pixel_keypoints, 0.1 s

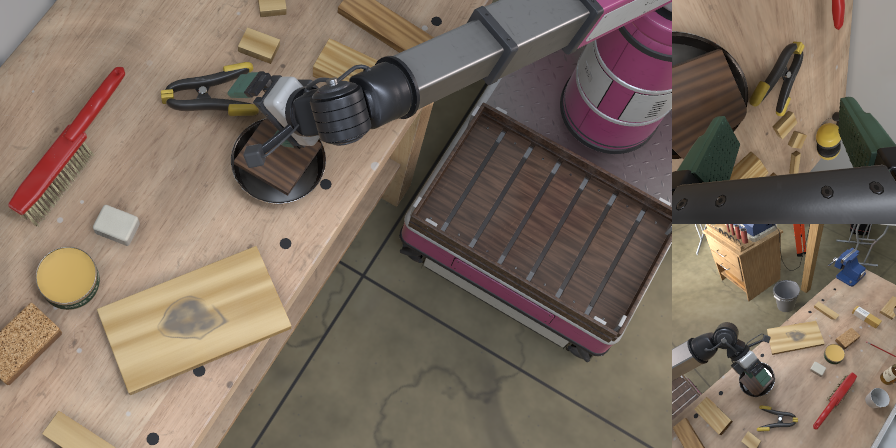R -109 -169 1610, -63 -10 77, -57 -61 -55, 94. Camera 1609, 4 -36 -93

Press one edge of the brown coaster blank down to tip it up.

R475332500449366500402290500
